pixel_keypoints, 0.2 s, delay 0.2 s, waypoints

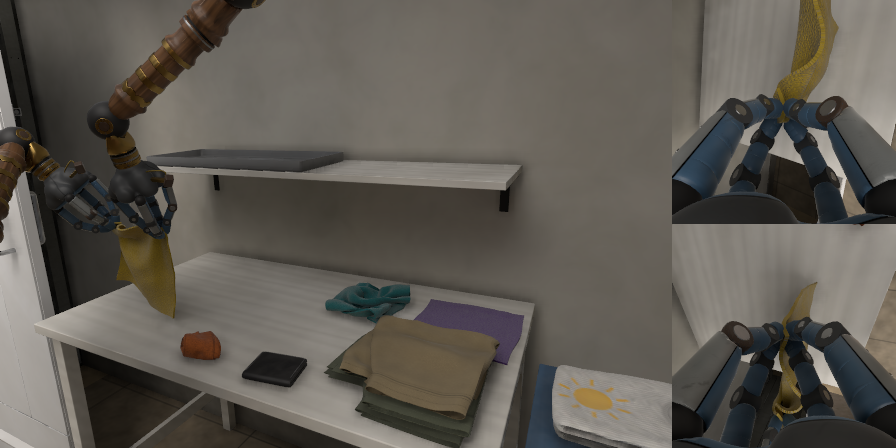R -438 13 1116, 18 83 53, -93 32 -18, 1, tips 0 -12 180, 14 1 181, 3 9 182, -13 -5 181. L -606 -3 1206, 62 68 38, 30 23 -92, 6, tips 0 11 179, 12 -2 179, 2 -14 181, -15 -2 177. Base. Camera 545, -3 -97 -25

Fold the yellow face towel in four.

R304443500326505500320507501t500518489i473499482m498471482r528505481 L237449501274497503275496497t500483490i475501484m498527483r520502488 B500500500
